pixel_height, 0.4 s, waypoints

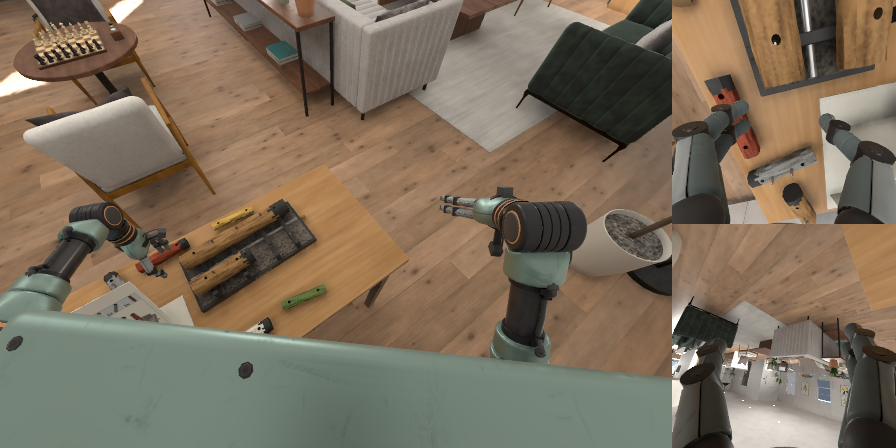R 324 469 324, 19 72 66, -98 16 11, 126, tips 0 -75 146, 12 74 147, -12 74 147. L -537 732 291, 7 100 -5, 35 -7 -93, 78, tips 0 48 145, 12 -46 147, -12 -46 147. Base. Camera 847, 0 87 50, 100 0 0

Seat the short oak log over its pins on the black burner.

R478202378500500500500 L129278106505507507501t500500500i500500500m500500500 B500500501
